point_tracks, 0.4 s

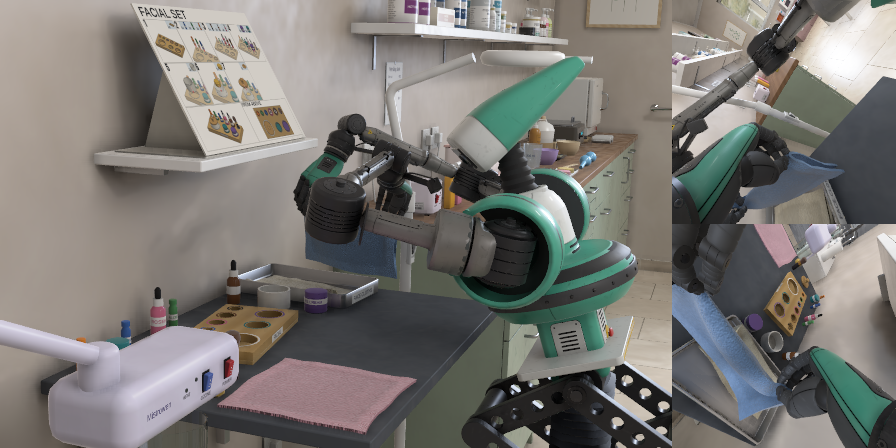R -46 -24 2171, -26 84 47, -43 34 -84, 0, tips 16 47 121, 20 63 124, 3 59 125, -13 57 121, -27 59 109. L 118 1 2067, -27 85 46, -43 32 -84, 0, tips 15 -58 119, 22 -70 125, 4 -69 124, -12 -67 122, -28 -69 109. Base. Camera 1343, 2 -98 -18
0: (328.5, 167.6, 2.114)
1: (317.0, 211.2, 2.179)
2: (313.2, 214.0, 2.162)
3: (0.016, 0.047, 0.121)
4: (0.020, 0.063, 0.124)
5: (0.003, 0.059, 0.125)
6: (-0.013, 0.057, 0.121)
7: (-0.027, 0.059, 0.109)
10: (404.8, 176.2, 2.011)
11: (386.5, 224.8, 2.058)
12: (390.0, 221.9, 2.075)
13: (0.015, -0.058, 0.119)
14: (0.022, -0.070, 0.125)
15: (0.004, -0.069, 0.124)
16: (-0.012, -0.067, 0.122)
17: (-0.028, -0.069, 0.109)
base: (0.000, 0.000, 0.000)

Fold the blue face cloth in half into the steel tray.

0: (319.6, 166.2, 2.140)
1: (309.3, 207.9, 2.211)
2: (305.5, 211.1, 2.194)
3: (0.019, 0.067, 0.110)
4: (0.020, 0.050, 0.120)
5: (0.004, 0.050, 0.121)
10: (393.5, 176.2, 2.036)
11: (376.5, 222.9, 2.090)
12: (380.0, 219.5, 2.107)
13: (0.018, -0.074, 0.109)
14: (0.021, -0.054, 0.120)
15: (0.004, -0.064, 0.122)
